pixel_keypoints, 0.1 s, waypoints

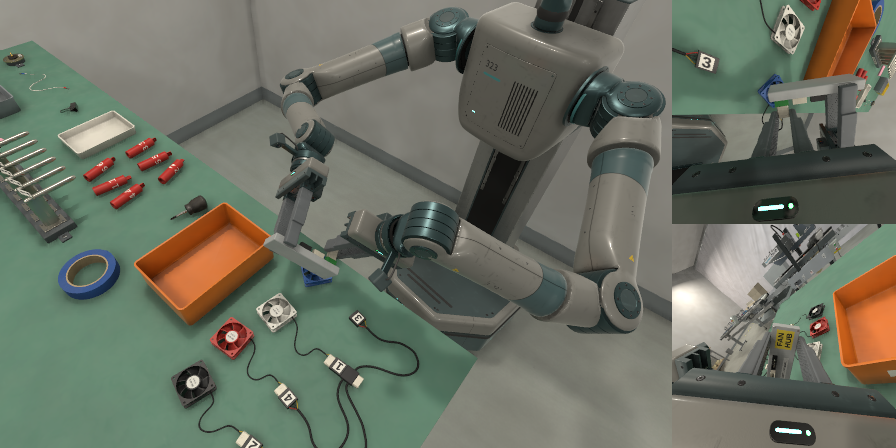R -99 36 751, -20 86 -47, -58 29 76, 47. L 2 50 792, -53 16 84, -78 -48 -40, 20. Camera 728, 2 -66 -75

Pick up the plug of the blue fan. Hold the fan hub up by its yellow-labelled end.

R463449501455520506440531496 L535526498495534503502541493
